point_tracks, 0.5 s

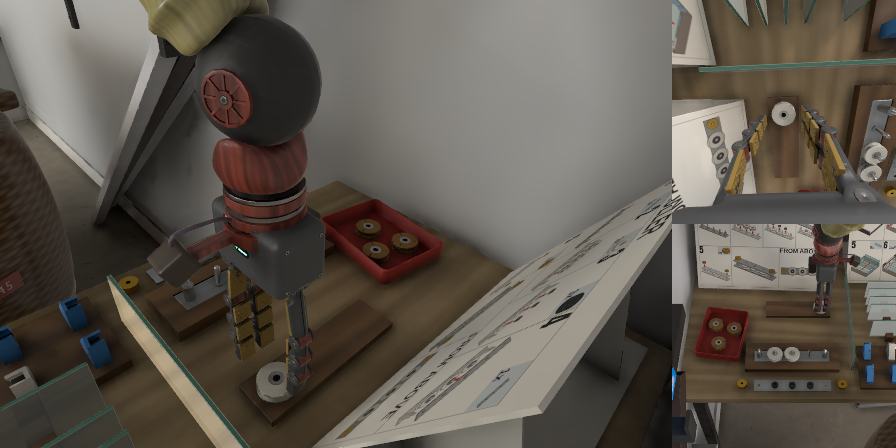R -64 136 430, -5 83 56, -71 -42 57, 57. Camera 418, 5 -83 -56
0: (268.7, 264.7, 0.363)
1: (297.8, 377.3, 0.409)
2: (251.8, 332.8, 0.452)

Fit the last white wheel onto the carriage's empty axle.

0: (270.8, 287.0, 0.379)
1: (298.5, 393.0, 0.425)
2: (254.0, 348.5, 0.468)
